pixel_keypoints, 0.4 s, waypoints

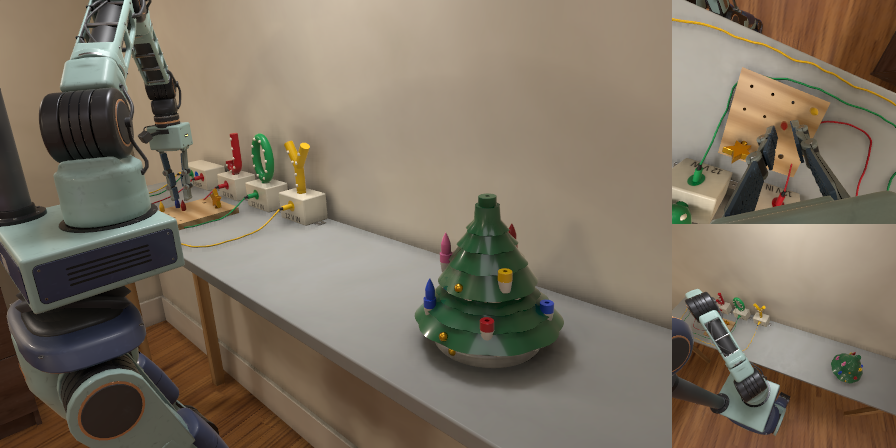R -418 -86 1496, 9 94 33, -96 0 27, 27. Base. Camera 438, -8 -94 -32

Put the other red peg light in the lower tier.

R338401505353465505338465505 B500500500
